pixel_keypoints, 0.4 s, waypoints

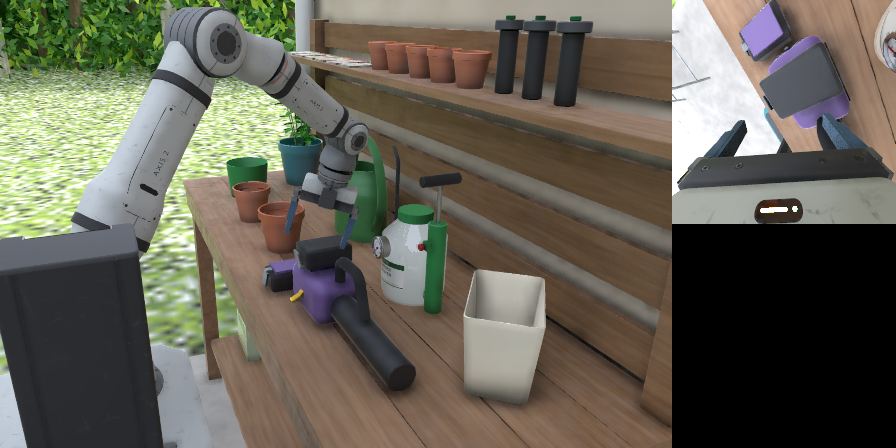R -42 22 1229, -28 89 35, 96 28 5, 110. Camera 637, 0 -94 -35

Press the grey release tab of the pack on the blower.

R495458509450521508509546509
